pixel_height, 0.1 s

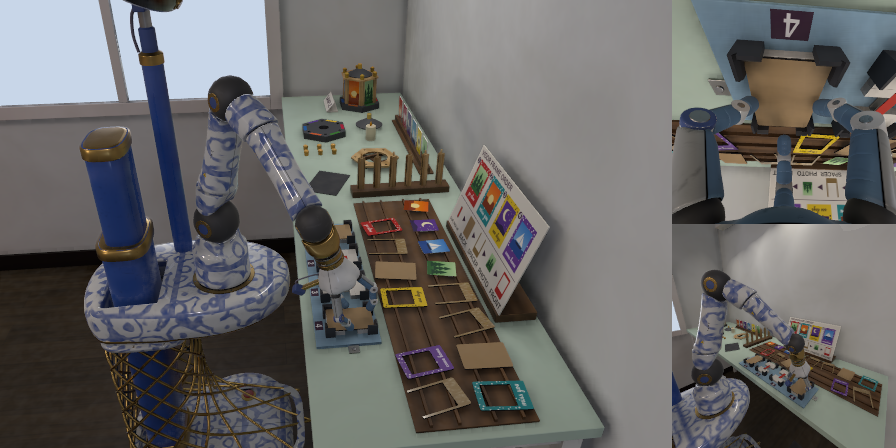R 40 854 1026, 35 94 4, 32 -16 93, 61, tips 0 -40 146, 34 26 146, -29 17 145. Base. Camera 895, 0 52 85, 100 0 0

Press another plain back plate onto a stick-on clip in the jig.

R354311039501500500486t500505499i493492499m500500500 B500500500
